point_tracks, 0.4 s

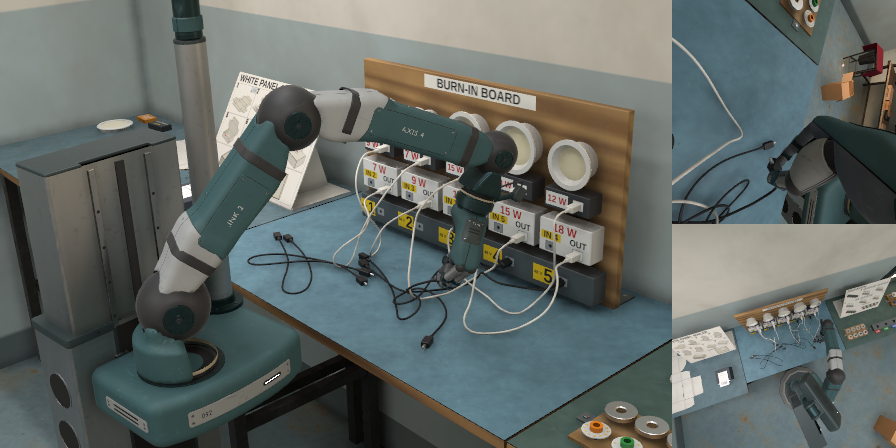R 189 90 1562, -38 54 75, -7 79 -61, 4, tips 16 33 125, 16 59 126, 7 45 64. Base. Camera 802, -5 -92 -38
0: (477.4, 238.4, 1.472)
1: (443.3, 269.2, 1.569)
2: (443.4, 280.4, 1.555)
3: (0.016, 0.033, 0.125)
4: (0.016, 0.059, 0.126)
5: (0.007, 0.045, 0.064)
base: (0.000, 0.000, 0.000)

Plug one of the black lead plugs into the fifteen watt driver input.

0: (485.7, 216.0, 1.457)
1: (443.3, 253.0, 1.541)
2: (450.3, 262.1, 1.535)
3: (0.017, 0.052, 0.118)
4: (0.020, 0.039, 0.118)
5: (0.007, 0.045, 0.063)
